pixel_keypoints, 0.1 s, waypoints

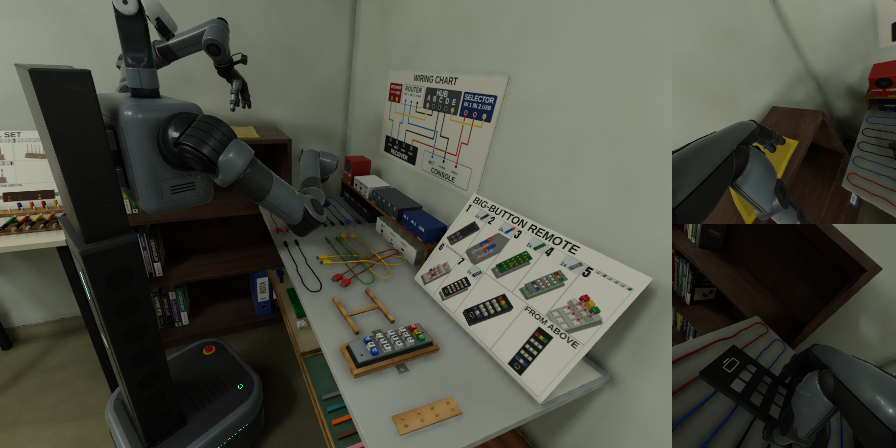R -111 -86 1285, -6 90 44, -51 -41 76, 55, tips 17 8 124, 27 80 125, 6 80 124, -13 41 60. L -351 -430 1155, -6 90 44, -15 43 -89, 96, tips 17 13 122, 29 -106 123, 6 -107 125, -18 -107 121. Camera 555, 6 -90 -44

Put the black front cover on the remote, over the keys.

R476427462479474467472466460t500504500i500497500m500497499r500500500 L401269498397326498410321498
